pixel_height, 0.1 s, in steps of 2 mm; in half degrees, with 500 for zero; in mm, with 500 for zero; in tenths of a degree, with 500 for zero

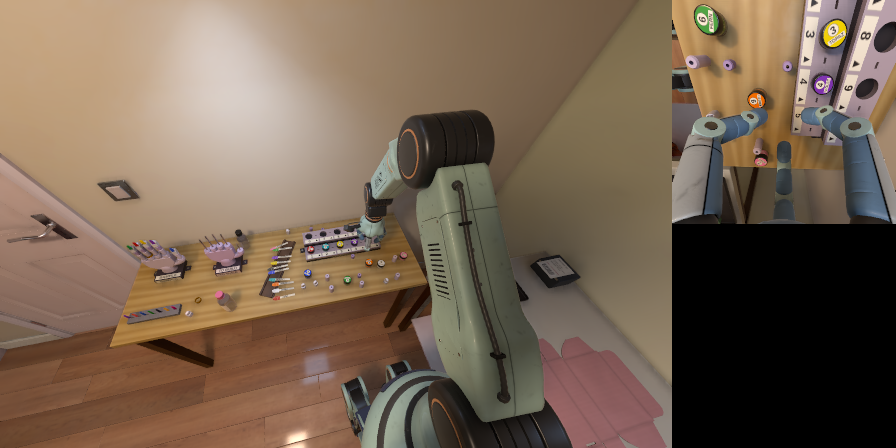R 124 718 500, 0 100 1, 25 -1 97, 43, tips 0 -29 146, 26 15 146, -26 15 146. Base. Camera 1506, 0 77 63, 100 0 0

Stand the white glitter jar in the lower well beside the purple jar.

R375247393499530500501t500500500i500500500m500500500 B500500500
